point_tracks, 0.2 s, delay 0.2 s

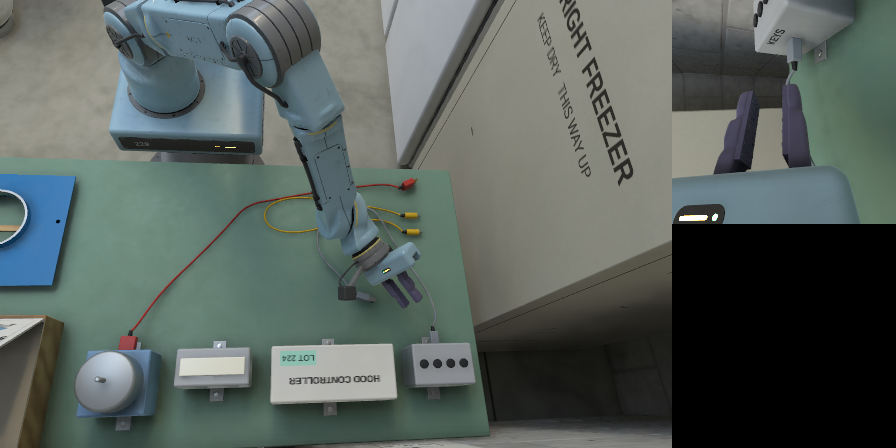R 125 138 803, 60 80 5, -62 43 65, 21. Camera 1653, 12 -39 -91
0: (364.2, 246.3, 0.796)
1: (412.0, 295.0, 0.789)
2: (395.5, 302.1, 0.816)

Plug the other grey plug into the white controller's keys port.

0: (349.4, 240.6, 0.786)
1: (399.8, 285.1, 0.794)
2: (381.9, 296.0, 0.811)
